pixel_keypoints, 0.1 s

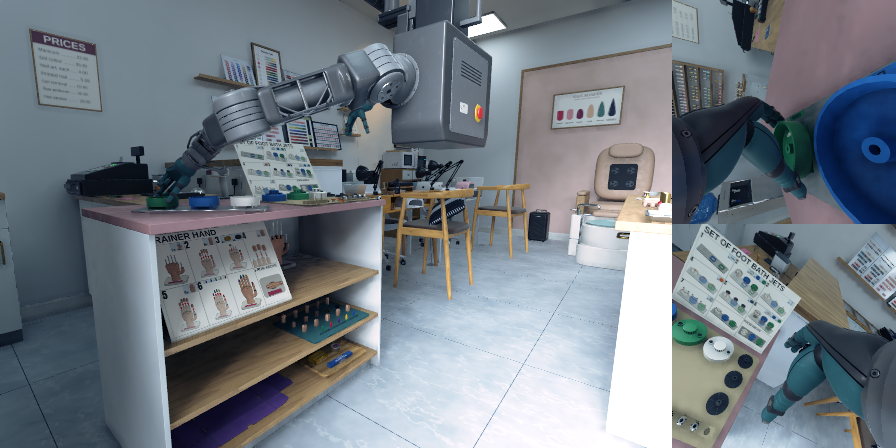R 95 -419 1567, 0 99 15, -76 -9 65, 96, tips 15 -12 123, 21 106 124, 4 106 125, -13 107 122. L -532 -78 1068, -48 83 -28, 63 10 -77, 96, tips 15 12 123, 24 -105 124, 6 -106 125, -10 -40 66. Base. Camera 916, 0 -99 -15

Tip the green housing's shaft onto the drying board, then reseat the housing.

R520321500 L351419498t500499500i500500500m500500500r500500500 B500500500
